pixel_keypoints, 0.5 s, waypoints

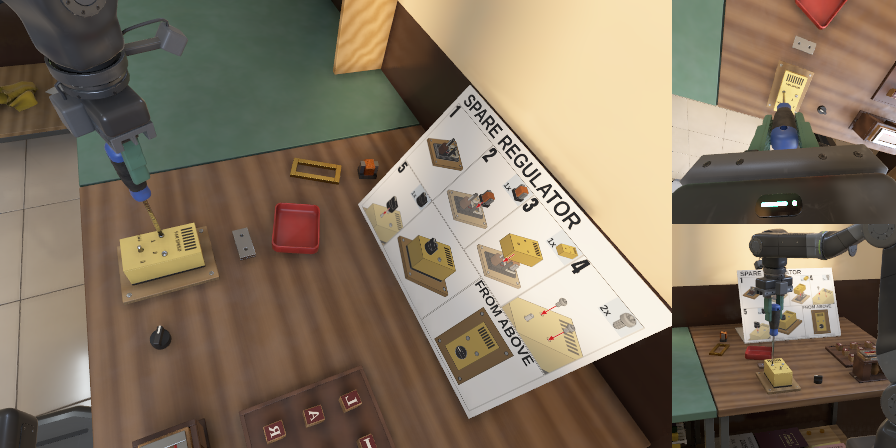R -262 -77 504, -13 58 80, 70 63 -35, 32. Camera 1363, 12 -58 -81

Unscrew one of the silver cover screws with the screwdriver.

R260281489285390489303418495
